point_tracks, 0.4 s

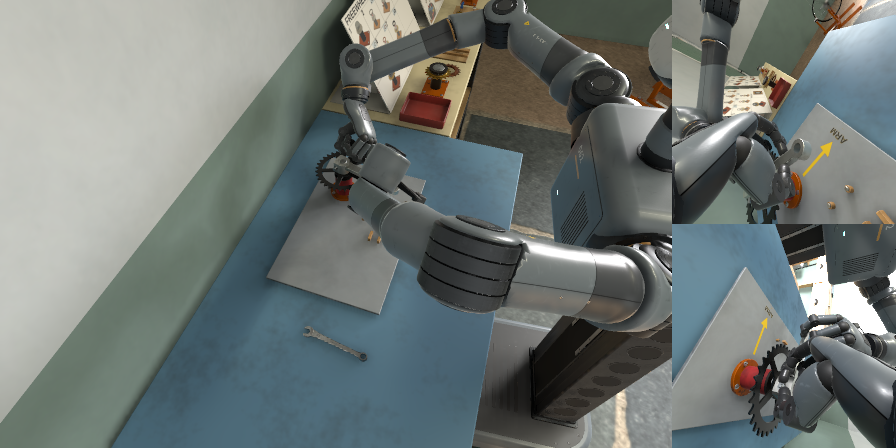R 22 -153 1059, -53 76 38, 65 65 -40, 0, tips 18 34 107, 25 54 110, 6 44 71, -13 41 64. L 97 -94 1011, -25 42 87, -41 77 -49, 4, tips 17 -31 107, 25 -59 109, 6 -45 63, -14 -43 56. Camera 1682, -3 -61 -79
0: (372.1, 116.1, 1.013)
1: (341.3, 156.4, 1.063)
2: (346.8, 161.3, 1.055)
3: (0.018, 0.034, 0.107)
4: (0.025, 0.054, 0.110)
5: (0.006, 0.044, 0.071)
6: (-0.013, 0.041, 0.064)
10: (397.1, 152.4, 0.907)
11: (375.5, 185.5, 1.006)
12: (379.3, 177.8, 1.017)
13: (0.017, -0.031, 0.107)
14: (0.025, -0.059, 0.109)
15: (0.006, -0.045, 0.063)
16: (-0.014, -0.043, 0.056)

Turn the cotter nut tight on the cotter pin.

0: (350.8, 108.5, 1.036)
1: (340.7, 159.2, 1.067)
2: (345.5, 160.3, 1.050)
3: (0.018, 0.042, 0.104)
4: (0.024, 0.045, 0.104)
5: (0.006, 0.044, 0.067)
6: (-0.013, 0.042, 0.060)
10: (396.5, 153.0, 0.908)
11: (375.3, 185.4, 1.008)
12: (378.4, 179.1, 1.017)
13: (0.020, -0.040, 0.104)
14: (0.024, -0.048, 0.103)
16: (-0.013, -0.043, 0.056)
